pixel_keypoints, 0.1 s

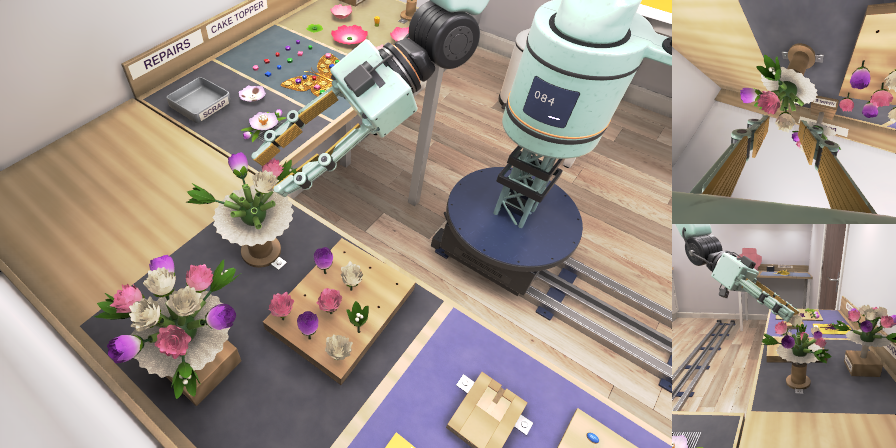R -96 -94 799, -78 61 13, 54 77 -34, 60. Camera 778, -1 -64 -77

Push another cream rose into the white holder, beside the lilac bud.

R525329490457374492479421493
